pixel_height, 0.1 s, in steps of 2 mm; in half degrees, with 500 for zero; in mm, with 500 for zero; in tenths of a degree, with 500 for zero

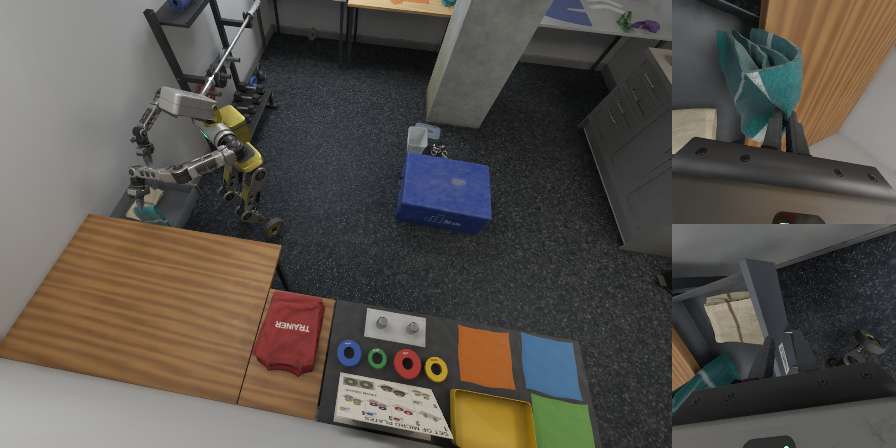R -1200 1509 1284, -11 93 -36, 14 38 92, 26. L -1064 1406 871, -14 79 -60, -10 -62 -78, 7. Base. Camera 2361, 2 87 49, 100 -2 0

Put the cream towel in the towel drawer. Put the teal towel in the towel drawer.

L140207476499500500497 B500500500
